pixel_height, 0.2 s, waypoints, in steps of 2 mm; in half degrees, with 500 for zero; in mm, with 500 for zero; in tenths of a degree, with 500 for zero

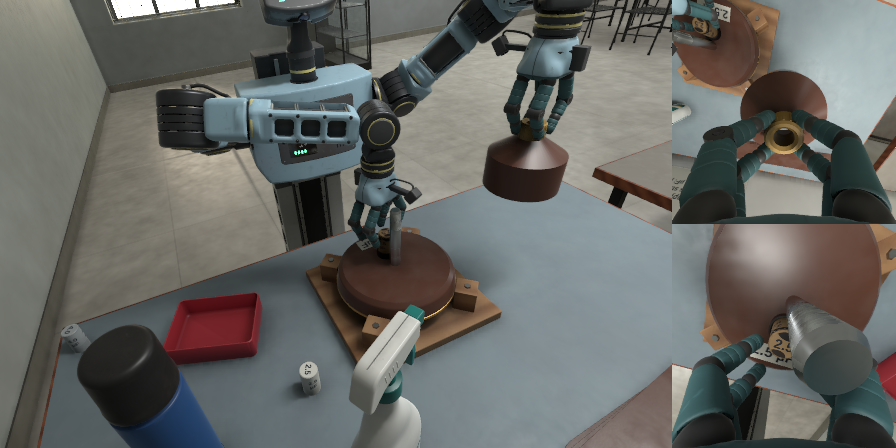R 46 453 596, -1 100 0, -71 0 -70, 42, tips 19 -29 131, 19 29 131, -19 29 131, -19 -29 131. L 298 250 581, -1 100 0, 78 0 62, 15, tips 20 15 130, 19 -16 130, -19 -16 130, -19 16 130. Base. Camera 1459, -5 58 81, 100 9 0

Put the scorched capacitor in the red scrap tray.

R378230504500500500498t500502500i500497500m500497500r500503500 L532124605500500500486t499485494i503527486m503526487r503473486 B501500500
